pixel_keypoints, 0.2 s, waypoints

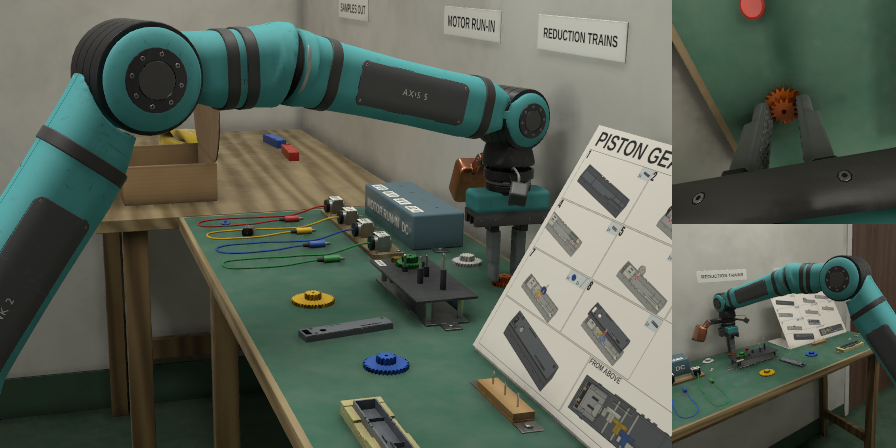R 243 68 1459, 0 97 24, -97 5 -22, 22. Base. Camera 439, 0 -97 -24

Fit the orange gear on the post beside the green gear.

R669430497676551496655553498 B500500500
